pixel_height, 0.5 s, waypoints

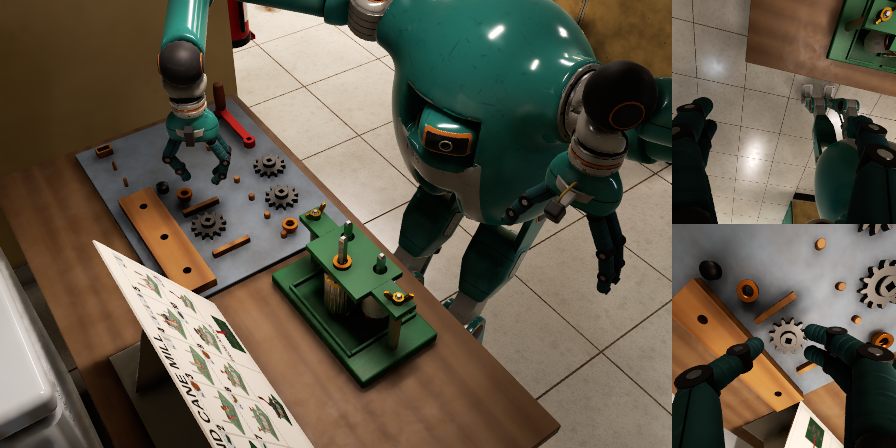R -237 809 893, 0 100 0, 100 0 5, 38, tips 0 -28 145, 12 27 146, -12 27 146. L 300 622 556, 0 100 0, -70 0 71, 126, tips 0 75 145, 12 -74 147, -12 -74 147. Base. Camera 928, 1 73 69, 100 -2 0

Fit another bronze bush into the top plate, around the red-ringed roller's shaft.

R179175076500485500500t500501500i500499500m500500500 L557245306500500500500 B500500500
